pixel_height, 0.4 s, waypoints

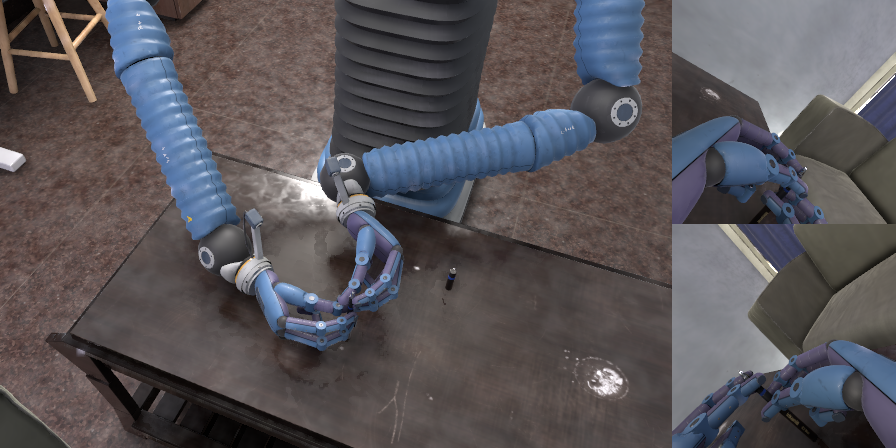R 21 728 432, 99 4 -10, -10 2 -99, 7, tips 14 30 144, 23 52 142, 6 53 142, -9 33 62. L 27 690 434, -38 10 -92, -92 -2 38, 6, tips 15 -30 145, 23 -50 143, 7 -51 142, -9 -36 58. Camera 807, 0 77 64, 100 0 0

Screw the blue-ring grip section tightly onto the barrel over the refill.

R347311079500500500493t501512499i499493497m500494497r500502496 L353297118498519501494t501490500i498507497m500504498r500500500
